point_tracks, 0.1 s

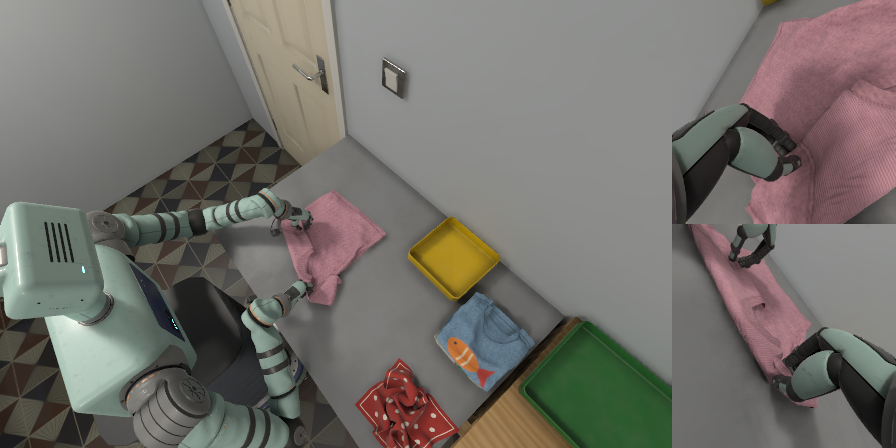R -96 215 993, 27 34 90, 63 -77 10, 0, tips 11 38 102, 14 48 105, 3 45 103. L -116 11 1109, -2 52 86, -93 30 -20, 7, tips 13 -30 104, 18 -49 105, 3 -52 105. Base. Camera 983, -11 -47 -88
0: (288.8, 285.9, 0.884)
1: (302.0, 294.5, 0.992)
2: (306.1, 289.5, 0.994)
3: (0.011, 0.038, 0.102)
4: (0.014, 0.048, 0.105)
5: (0.003, 0.045, 0.103)
10: (299.0, 207.0, 1.006)
11: (297.9, 227.4, 1.106)
12: (305.4, 225.1, 1.112)
13: (0.013, -0.030, 0.104)
14: (0.018, -0.049, 0.105)
15: (0.003, -0.052, 0.105)
base: (0.000, 0.000, 0.000)

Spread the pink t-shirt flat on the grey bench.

3: (0.016, 0.058, 0.091)
4: (0.017, 0.030, 0.097)
5: (0.004, 0.039, 0.101)
10: (298.5, 206.9, 1.006)
11: (298.4, 227.1, 1.106)
12: (304.0, 225.3, 1.111)
13: (0.014, -0.038, 0.102)
14: (0.018, -0.043, 0.103)
15: (0.003, -0.049, 0.104)
